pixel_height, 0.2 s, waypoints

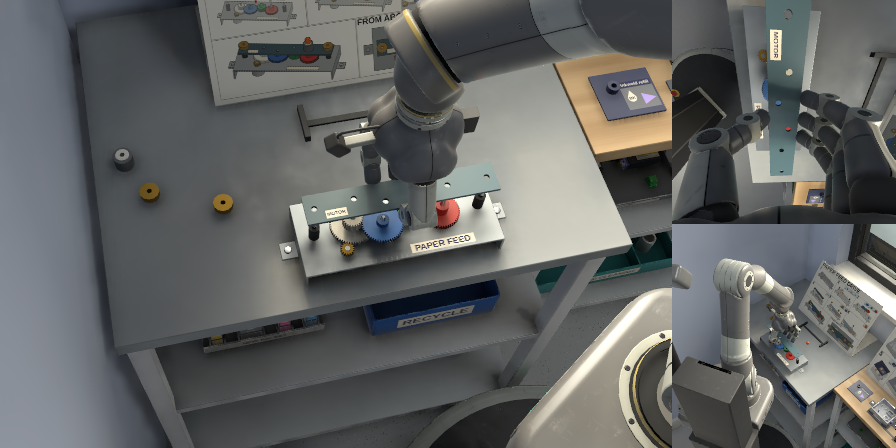R 114 897 548, -1 100 5, -22 -5 97, 36, tips 0 -31 176, 30 28 178, 0 28 178, -30 29 178. Base. Camera 1004, 3 87 49, 100 -4 0

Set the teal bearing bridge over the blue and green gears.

R402190103500500500486t500509497i500494499m500496499r500495499 B500500500
